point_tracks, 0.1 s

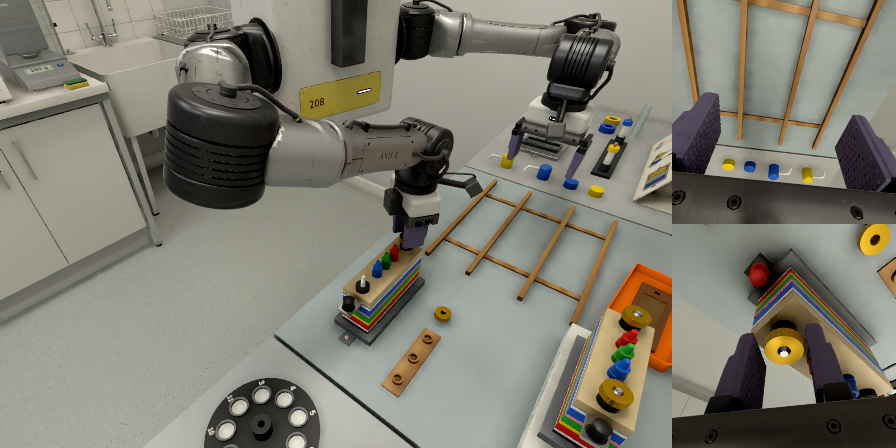R 131 16 692, 0 79 61, 26 59 -76, 35. L 382 -120 706, 0 79 62, -77 -40 50, 94. Base. Camera 1418, 0 -79 -62
0: (415.9, 174.5, 0.619)
1: (401.3, 222.9, 0.713)
2: (413.5, 241.5, 0.671)
10: (565.7, 94.0, 0.632)
11: (510.6, 149.2, 0.735)
12: (574.6, 168.4, 0.678)
base: (0.000, 0.000, 0.000)

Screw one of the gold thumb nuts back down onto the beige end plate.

0: (415.8, 174.5, 0.619)
1: (403.9, 228.8, 0.699)
2: (410.5, 235.1, 0.685)
10: (565.7, 93.8, 0.632)
11: (510.6, 149.1, 0.735)
12: (574.6, 168.3, 0.678)
